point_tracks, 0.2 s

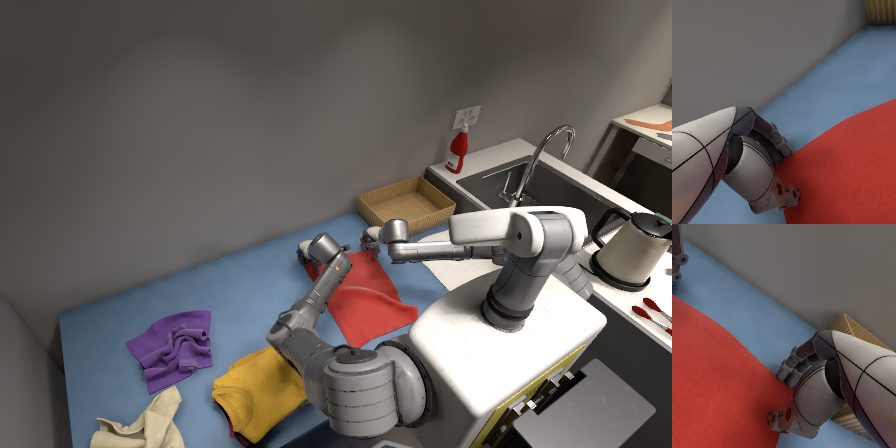R 126 108 1504, -7 73 68, -40 -64 65, 38, tips 14 24 134, 25 78 135, 7 78 135, -12 78 131. L -87 148 1440, -7 73 68, 47 63 -63, 38, tips 14 -24 134, 25 -77 135, 7 -78 136, -12 -79 132. Base. Camera 1081, 5 -75 -66
0: (372.7, 228.6, 1.422)
1: (372.1, 257.0, 1.485)
2: (365.1, 246.4, 1.523)
3: (0.014, 0.024, 0.134)
4: (0.025, 0.078, 0.135)
5: (0.007, 0.078, 0.135)
6: (-0.012, 0.078, 0.131)
10: (312.0, 240.9, 1.359)
11: (314.5, 269.6, 1.422)
12: (307.7, 258.7, 1.458)
13: (0.014, -0.024, 0.134)
14: (0.025, -0.077, 0.135)
15: (0.007, -0.078, 0.136)
16: (-0.012, -0.079, 0.132)
base: (0.000, 0.000, 0.000)

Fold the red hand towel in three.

0: (371.9, 227.8, 1.427)
1: (371.4, 256.1, 1.490)
2: (364.4, 245.6, 1.528)
10: (311.8, 240.8, 1.361)
11: (314.3, 269.5, 1.424)
12: (307.5, 258.6, 1.460)
14: (0.025, -0.078, 0.135)
